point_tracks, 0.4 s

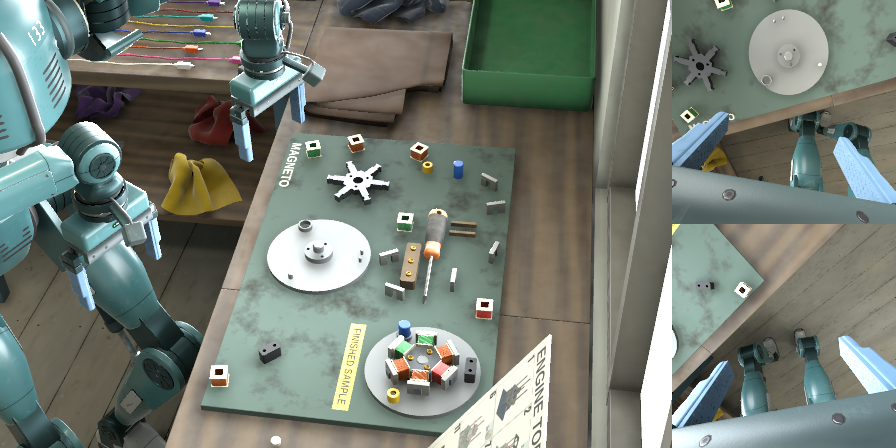R -290 68 1506, 5 74 67, -64 54 -55, 110. L -99 -141 1742, 5 74 67, -64 54 -55, 110. Base. Camera 1301, -5 -74 -67
0: (102.4, 206.4, 1.426)
1: (154.5, 246.7, 1.542)
2: (82.6, 301.3, 1.471)
10: (264.2, 67.8, 1.661)
11: (242.8, 153.3, 1.706)
12: (298.7, 111.9, 1.778)
base: (0.000, 0.000, 0.000)

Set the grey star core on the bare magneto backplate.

0: (102.8, 206.5, 1.426)
1: (154.8, 246.9, 1.542)
2: (82.8, 301.5, 1.471)
10: (264.5, 68.0, 1.662)
11: (243.0, 153.5, 1.706)
12: (298.9, 112.1, 1.778)
base: (0.013, 0.044, -0.110)
